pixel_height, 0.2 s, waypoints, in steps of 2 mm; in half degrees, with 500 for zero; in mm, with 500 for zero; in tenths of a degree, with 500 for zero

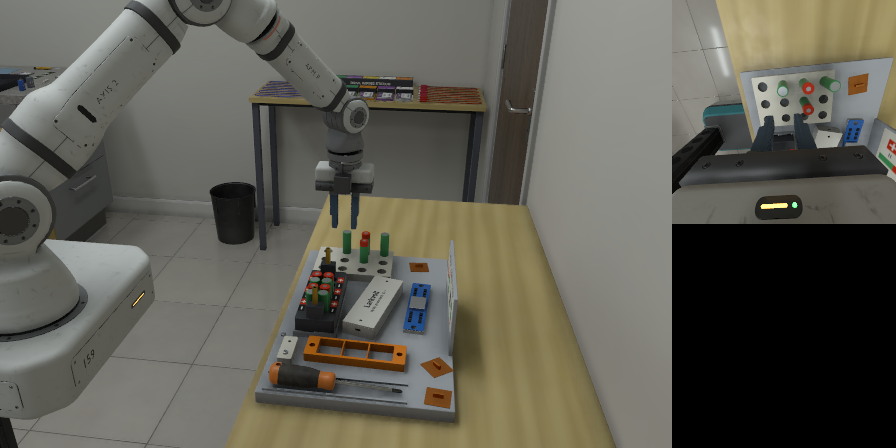R 19 513 1109, 0 100 -1, 99 0 -15, 28. Base. Camera 1440, 0 42 91, 100 0 0

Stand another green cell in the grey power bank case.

R346219458501500500500
